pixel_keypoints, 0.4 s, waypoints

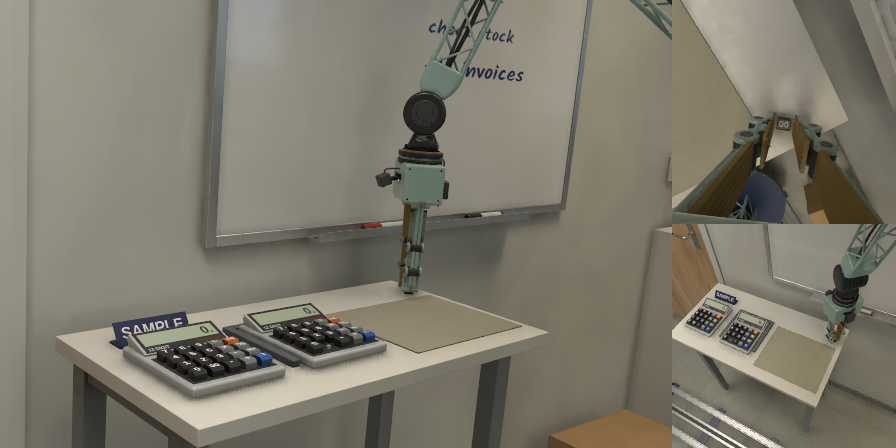R 149 111 1721, -8 98 19, -10 -19 98, 28. Base. Camera 1248, 8 -98 -19

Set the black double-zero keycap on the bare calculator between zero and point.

R577494500572580508571576492 B500500500
